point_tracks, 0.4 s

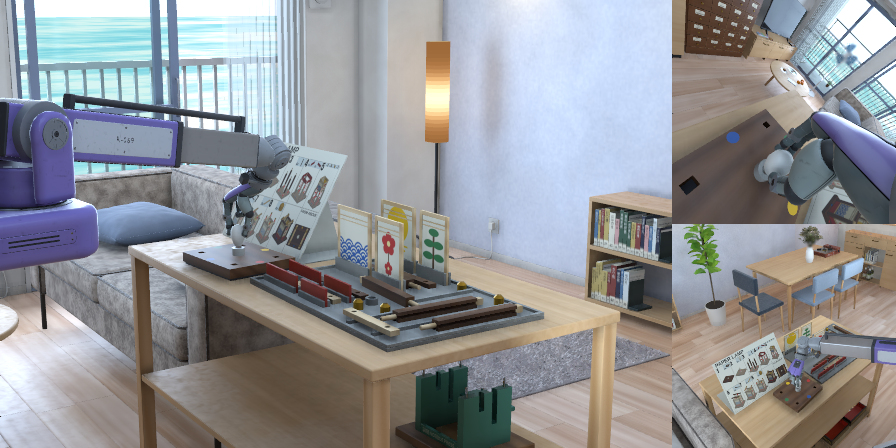R -243 16 2462, 0 98 20, -78 -12 62, 27, tips 15 25 122, 24 67 123, 6 68 123, -8 30 74, -17 31 65. Base. Camera 1399, -1 -98 -21
0: (235.3, 181.4, 2.437)
1: (243.4, 230.7, 2.447)
2: (229.7, 228.2, 2.476)
3: (0.015, 0.025, 0.122)
4: (0.024, 0.067, 0.123)
5: (0.006, 0.068, 0.123)
6: (-0.008, 0.030, 0.074)
7: (-0.017, 0.031, 0.065)
base: (0.000, 0.000, 0.000)

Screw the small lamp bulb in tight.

0: (235.7, 181.5, 2.437)
1: (236.6, 231.0, 2.445)
2: (237.2, 228.3, 2.477)
3: (0.018, 0.048, 0.113)
4: (0.022, 0.051, 0.120)
5: (0.006, 0.058, 0.118)
6: (-0.008, 0.028, 0.067)
7: (-0.016, 0.030, 0.059)
